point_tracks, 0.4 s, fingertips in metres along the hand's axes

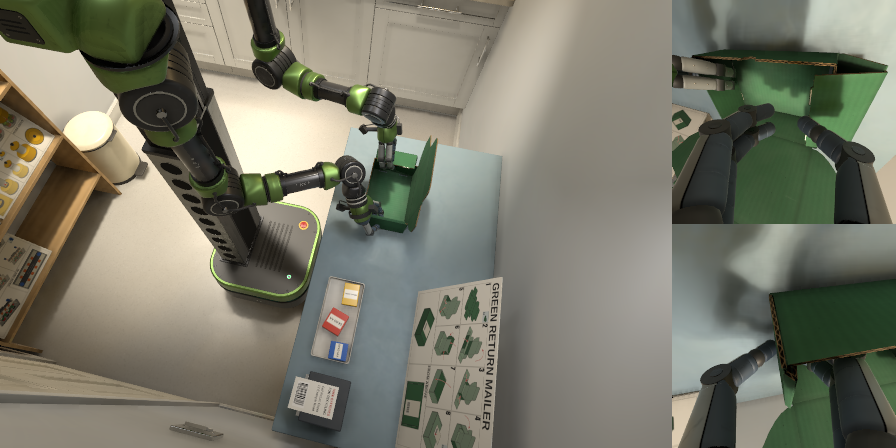R 129 -6 1292, 46 32 83, 16 -95 28, 11, tips 0 -15 143, 12 14 145, -12 12 145. L 166 -192 1278, 13 74 66, 34 -66 67, 25, tips 0 24 145, 12 -19 147, -12 -17 146. Base. Camera 2105, 1 -41 -91
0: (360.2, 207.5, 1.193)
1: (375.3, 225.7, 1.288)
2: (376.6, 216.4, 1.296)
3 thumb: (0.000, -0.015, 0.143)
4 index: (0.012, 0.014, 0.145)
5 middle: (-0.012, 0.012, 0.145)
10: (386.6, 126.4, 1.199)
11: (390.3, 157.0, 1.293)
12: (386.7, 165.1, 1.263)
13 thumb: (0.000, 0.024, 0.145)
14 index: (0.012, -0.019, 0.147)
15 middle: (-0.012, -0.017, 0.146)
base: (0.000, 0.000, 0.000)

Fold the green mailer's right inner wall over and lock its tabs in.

0: (360.4, 207.9, 1.195)
1: (375.6, 224.3, 1.292)
2: (376.5, 218.2, 1.297)
3 thumb: (0.000, -0.004, 0.140)
4 index: (0.012, 0.002, 0.140)
5 middle: (-0.012, 0.000, 0.139)
10: (399.3, 147.4, 1.155)
11: (395.7, 181.3, 1.240)
12: (392.2, 187.0, 1.213)
13 thumb: (0.000, 0.017, 0.145)
14 index: (0.012, -0.016, 0.147)
15 middle: (-0.012, -0.016, 0.147)
